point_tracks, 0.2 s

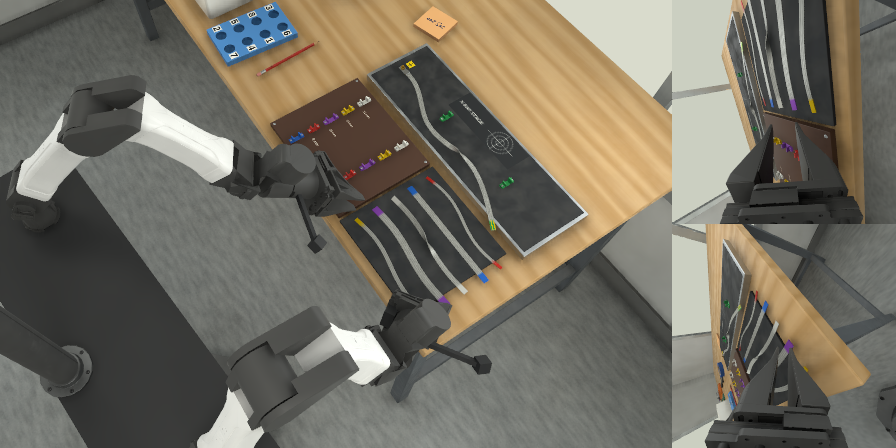R 200 158 1128, 36 -33 87, -27 86 44, 13. L 36 -41 1205, 77 -1 63, -52 57 64, 30. Camera 1919, 0 -45 -89
0: (430.3, 342.9, 1.023)
1: (448.4, 302.5, 1.121)
2: (442.1, 317.1, 1.135)
10: (304.0, 201.1, 1.129)
11: (346.9, 209.3, 1.221)
12: (360.7, 194.0, 1.189)

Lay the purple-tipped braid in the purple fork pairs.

0: (429.5, 344.7, 1.033)
1: (447.5, 304.7, 1.130)
2: (441.1, 319.2, 1.145)
10: (308.9, 203.7, 1.131)
11: (351.5, 211.5, 1.223)
12: (365.4, 196.4, 1.191)
